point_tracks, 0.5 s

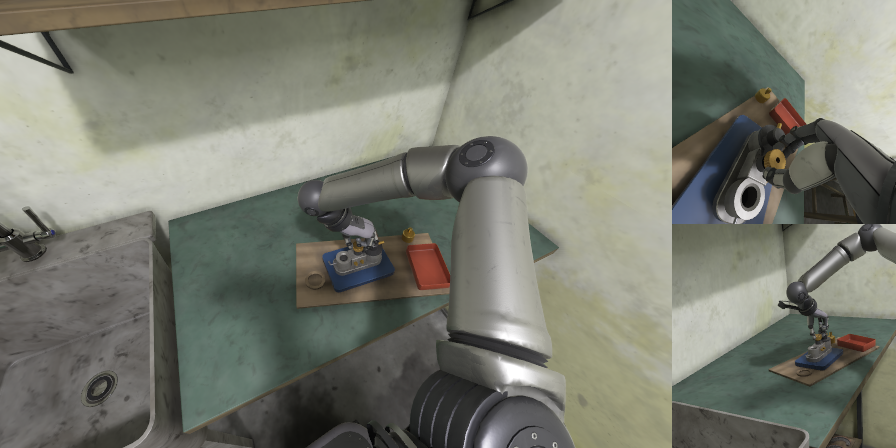R 56 51 678, 0 67 74, 100 -6 5, 21, tips 13 21 104, 20 56 105, 5 55 105, -9 34 53. Base. Head -30 48. Camera 645, 0 -67 -74
0: (361.1, 209.6, 0.589)
1: (349.3, 244.4, 0.677)
2: (366.0, 243.2, 0.679)
3: (0.013, 0.021, 0.104)
4: (0.020, 0.056, 0.105)
5: (0.005, 0.055, 0.105)
6: (-0.009, 0.034, 0.053)
base: (0.000, 0.000, 0.000)
head: (-0.524, 0.839)

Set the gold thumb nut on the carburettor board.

0: (361.7, 208.8, 0.588)
1: (357.2, 247.4, 0.669)
2: (359.1, 239.3, 0.686)
3: (0.014, 0.037, 0.100)
4: (0.019, 0.050, 0.104)
5: (0.005, 0.050, 0.103)
6: (-0.009, 0.034, 0.049)
head: (-0.521, 0.839)
